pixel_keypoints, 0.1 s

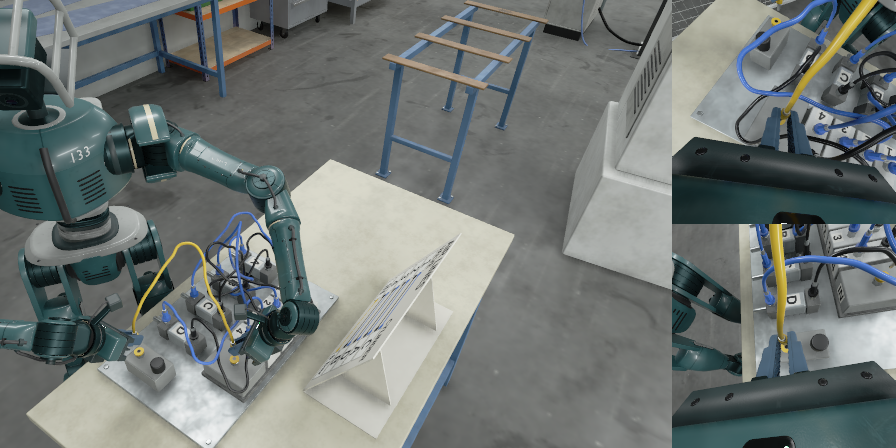R -431 242 1058, 26 21 94, 88 35 -32, 12. L -212 262 1065, -68 41 61, 27 -63 73, 11. Base. Camera 1038, 6 -75 -66

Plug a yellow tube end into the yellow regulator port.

R257668500294665498301670501 L434658500403675496399687503 B500500500
